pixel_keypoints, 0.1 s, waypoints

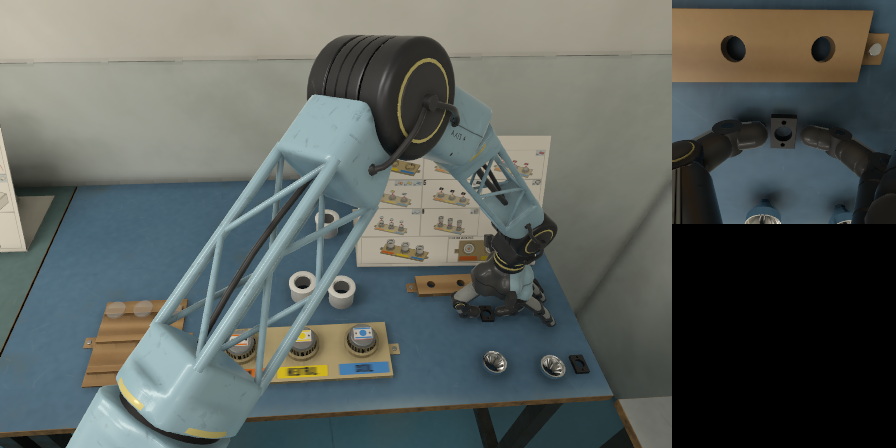R 325 194 1026, 0 69 72, 100 -1 2, 32, tips 0 -29 158, 30 124 157, 0 27 160, -30 124 157. Base. Camera 873, 2 -69 -72

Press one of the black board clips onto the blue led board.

R662582500638632501657633500t500505500i500499501m500494500r500500501 B500500500
